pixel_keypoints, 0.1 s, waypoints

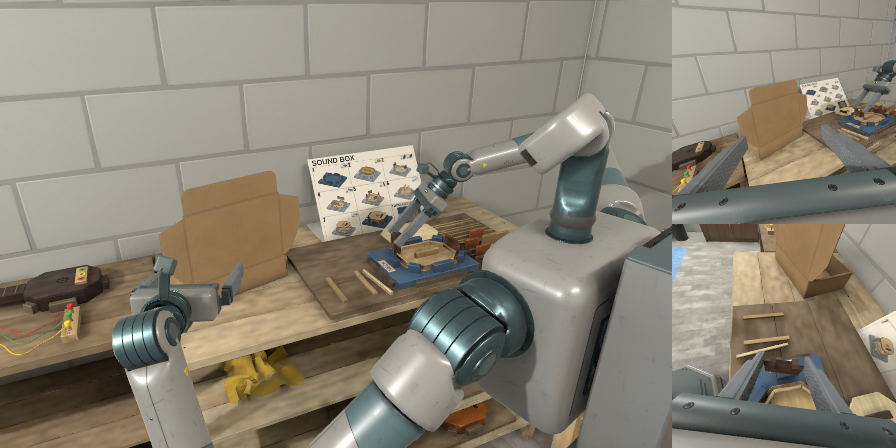R 173 34 1358, -63 74 26, -11 -41 91, 68. L -252 91 894, 2 -25 97, 100 -3 -3, 128. Base. Camera 737, -2 -91 -41

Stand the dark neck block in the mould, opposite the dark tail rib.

R588464519568522513557506504 L345608500 B500501500
